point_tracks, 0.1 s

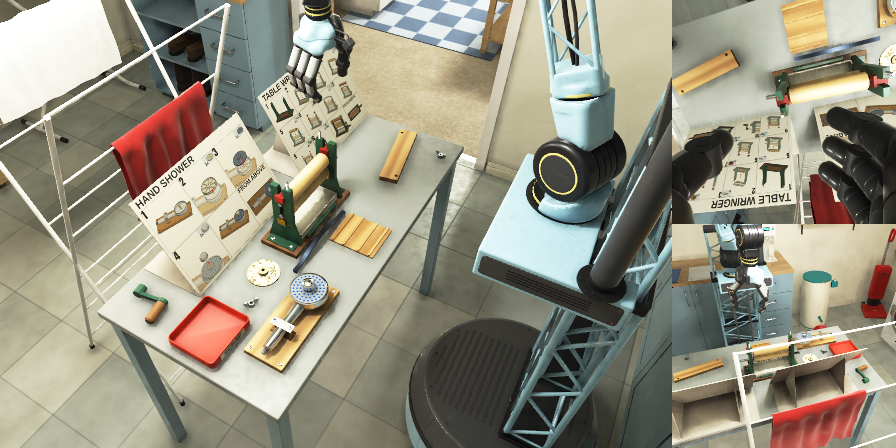R -30 -354 1351, 5 63 78, -73 56 -40, 87, tips 0 -62 176, 30 48 178, 0 48 178, -30 48 178. Camera 1160, 0 -69 -73
0: (319.4, 35.4, 1.258)
1: (338.7, 69.3, 1.372)
2: (306.7, 88.9, 1.330)
3: (0.000, -0.062, 0.176)
4: (0.030, 0.048, 0.178)
5: (0.000, 0.048, 0.178)
6: (-0.030, 0.048, 0.178)

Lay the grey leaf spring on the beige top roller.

0: (320.3, 39.6, 1.244)
1: (337.4, 77.1, 1.352)
2: (307.6, 90.0, 1.323)
3: (0.000, -0.051, 0.176)
4: (0.030, 0.037, 0.178)
5: (0.000, 0.036, 0.178)
6: (-0.030, 0.036, 0.178)
